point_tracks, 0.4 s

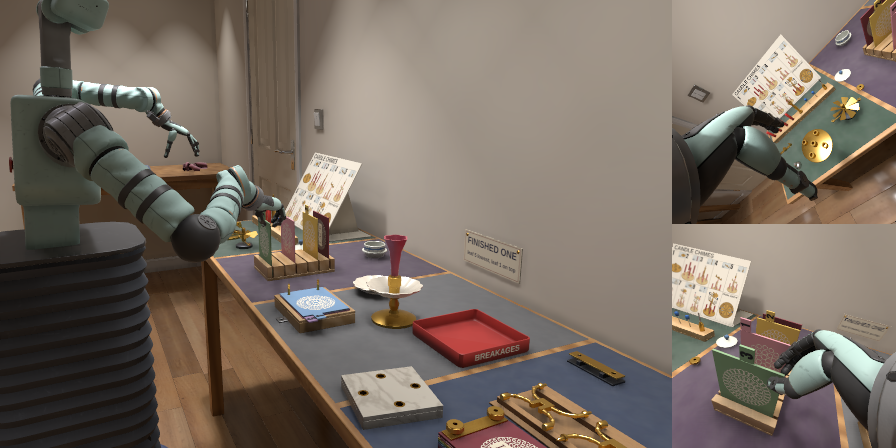R -180 -5 1461, -13 66 74, 93 -18 32, 13, tips 13 26 104, 18 52 105, 3 52 105. L -509 -230 1790, 0 97 23, -88 11 -46, 81, tips 13 10 103, 18 -89 104, 3 -90 105. Base. Camera 1289, 0 -97 -23
0: (270.0, 189.6, 1.373)
1: (262.1, 222.4, 1.456)
2: (274.1, 220.2, 1.466)
3: (0.013, 0.026, 0.104)
4: (0.018, 0.052, 0.105)
5: (0.003, 0.052, 0.105)
10: (178.2, 116.2, 1.763)
11: (164.9, 154.1, 1.767)
12: (195.8, 152.6, 1.813)
13: (0.013, 0.010, 0.103)
14: (0.018, -0.089, 0.104)
15: (0.003, -0.090, 0.105)
base: (0.000, 0.000, 0.000)

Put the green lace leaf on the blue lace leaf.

0: (269.5, 192.1, 1.376)
1: (261.8, 224.7, 1.459)
2: (273.7, 222.5, 1.469)
10: (178.1, 116.2, 1.763)
11: (164.9, 154.0, 1.767)
12: (195.8, 152.5, 1.813)
